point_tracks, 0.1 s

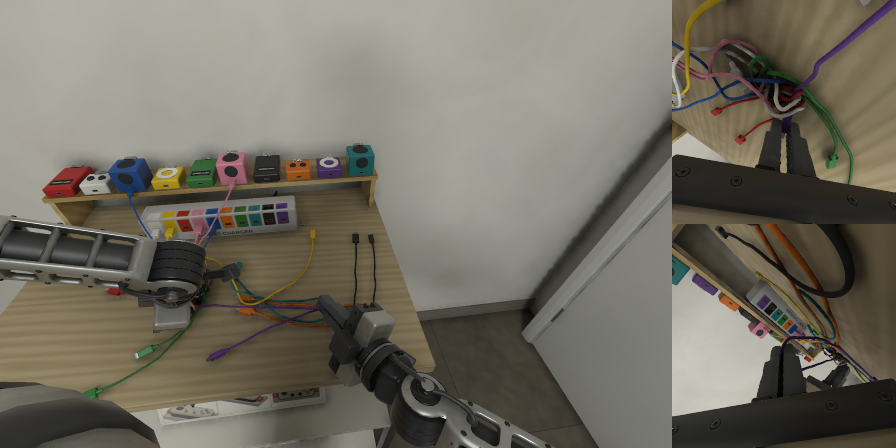R -18 137 504, -57 -41 71, -35 91 24, 2. L -306 154 541, -48 46 75, 19 88 -43, 8. Base. Head 25 42. Camera 505, 0 -74 -67
0: (370.6, 354.0, 0.419)
1: (326.7, 297.6, 0.502)
2: (322.2, 308.6, 0.507)
10: (172.7, 287.1, 0.452)
11: (168.0, 314.6, 0.535)
12: (168.8, 299.3, 0.547)
base: (0.000, 0.000, 0.000)
head: (0.435, 0.734)

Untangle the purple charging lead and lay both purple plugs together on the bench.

0: (372.7, 354.1, 0.419)
1: (328.2, 298.2, 0.502)
2: (324.1, 308.1, 0.507)
10: (175.2, 287.0, 0.453)
11: (170.2, 312.3, 0.538)
12: (170.7, 301.3, 0.547)
